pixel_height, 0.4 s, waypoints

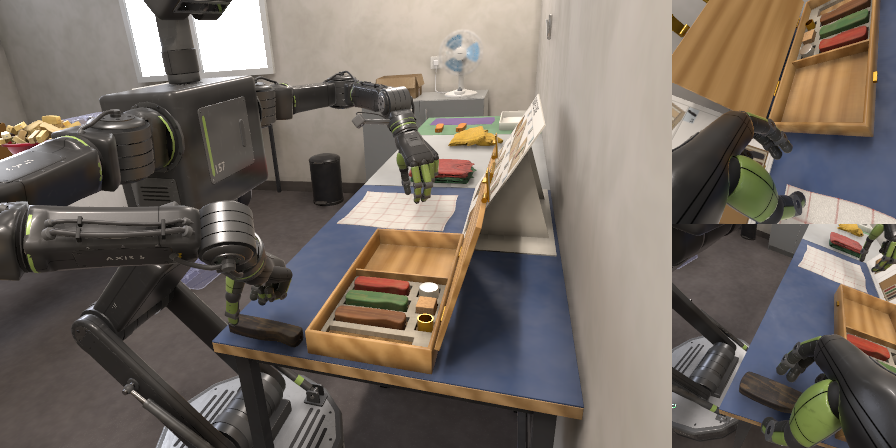R -174 380 625, -31 94 15, 43 0 90, 50, tips 15 15 124, 24 80 125, 7 79 125, -10 41 66, -22 39 59. L 150 346 1008, 3 100 1, -33 0 95, 45, tips 15 -17 124, 24 -76 125, 6 -77 125, -10 -40 66, -22 -39 59. Base. Camera 446, -3 37 93, 100 9 0

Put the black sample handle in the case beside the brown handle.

R249311043500499501499t500500500i500500500m500500500r500500500l500500499 L413192100500500500501t500499500i500500500m500500500r500500500l500500500 B500500500
